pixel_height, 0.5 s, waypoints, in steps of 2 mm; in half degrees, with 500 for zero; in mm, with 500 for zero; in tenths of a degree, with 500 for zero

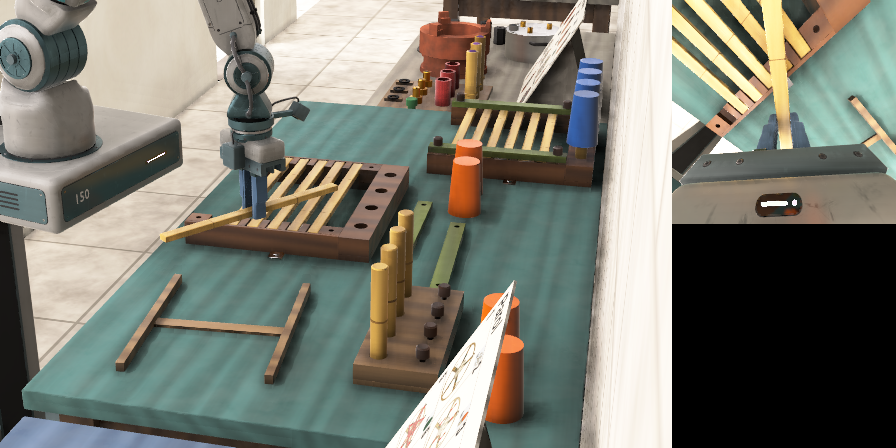R -128 671 1620, 0 100 -1, 63 -1 -77, 17. Base. Camera 1542, 0 40 92, 100 0 0

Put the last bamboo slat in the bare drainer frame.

R246173430500441500483 B500500500
